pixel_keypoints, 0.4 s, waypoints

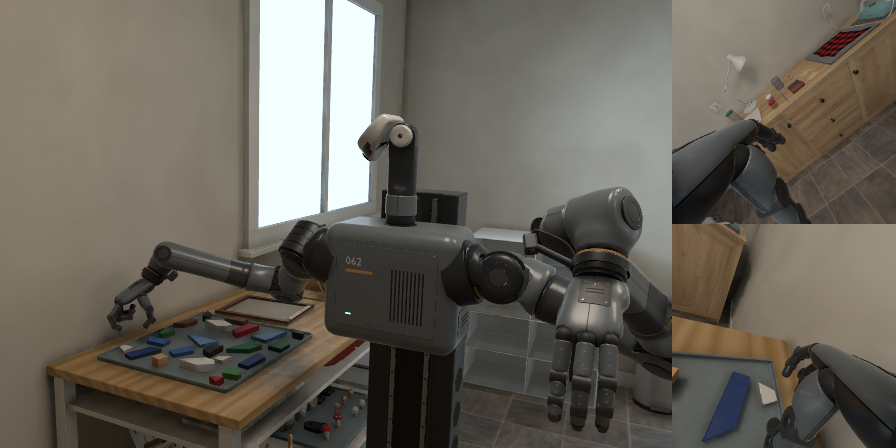R -562 284 1564, -2 99 14, -89 5 -45, 36, tips 17 10 116, 27 81 113, 6 44 75, -13 40 67. L 275 196 664, -3 99 15, 44 -12 89, 96, tips 17 13 122, 29 -106 123, 6 -107 125, -18 -107 121. Base. Camera 603, 3 -99 -15

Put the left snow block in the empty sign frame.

R295597501305658500288661503t500507493i500495497m500500499r500500499 L742600500 B500500500
